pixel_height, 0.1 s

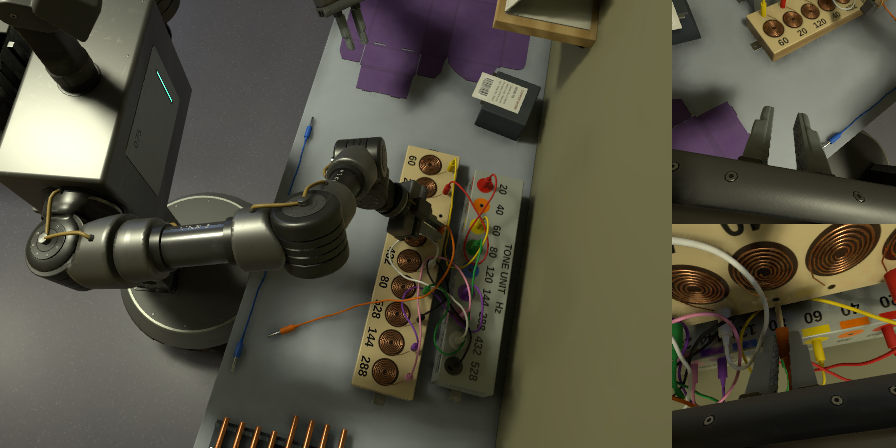R 214 1043 390, 72 67 -19, 25 1 97, 12. L 47 926 782, 34 74 -58, -86 0 -50, 22. Base. Camera 1138, 0 93 36, 100 0 0

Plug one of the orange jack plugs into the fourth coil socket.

R435232084500500500488 L356040212 B500500500
